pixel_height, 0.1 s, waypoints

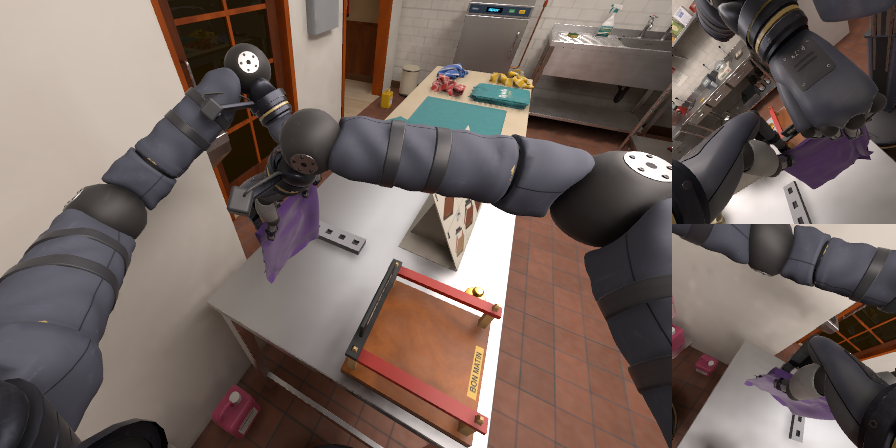R -122 351 332, 1 100 0, -84 1 54, 0, tips 15 38 125, 16 52 126, 7 45 63, -10 43 56, -22 42 51. L -62 330 422, 1 100 -1, -84 1 54, 0, tips 15 -36 126, 17 -50 125, 6 -45 63, -10 -43 56, -22 -42 51. Base. Head 14 45. Camera 694, 0 71 71, 100 0 0

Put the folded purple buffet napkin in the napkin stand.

R267231344500501500500t503524490i505476489m500500500r500500500l501499500 L305190365500499501501t501484495i502513495m500500501r499501500l501501500 B500500450 E502499
